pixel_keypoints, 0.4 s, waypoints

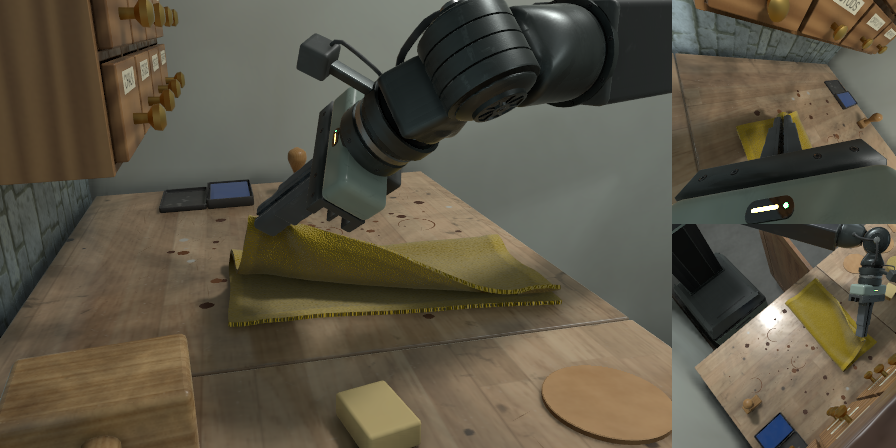R -62 -7 581, -62 41 67, 9 -81 58, 4. Camera 1140, -3 -95 -32

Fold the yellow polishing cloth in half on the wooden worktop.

R511408493428523479431489486
